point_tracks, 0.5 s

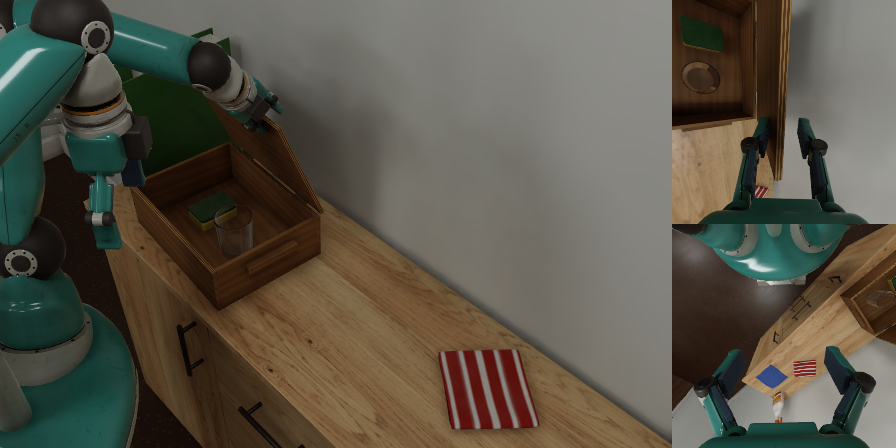R -245 -11 796, -1 74 68, 3 -68 74, 96. L -125 -194 1249, 29 17 94, 61 -79 -4, 36. Camera 1059, 1 -74 -68
0: (99.4, 126.9, 0.715)
1: (109.1, 248.6, 0.753)
2: (134.7, 181.5, 0.838)
10: (238.0, 92.5, 1.136)
11: (275.3, 103.5, 1.248)
12: (256.7, 128.2, 1.250)

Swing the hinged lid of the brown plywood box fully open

0: (100.2, 126.9, 0.715)
1: (109.7, 248.5, 0.753)
2: (135.3, 181.5, 0.839)
10: (281.4, 53.1, 1.191)
11: (320.3, 79.3, 1.293)
12: (301.9, 100.7, 1.291)
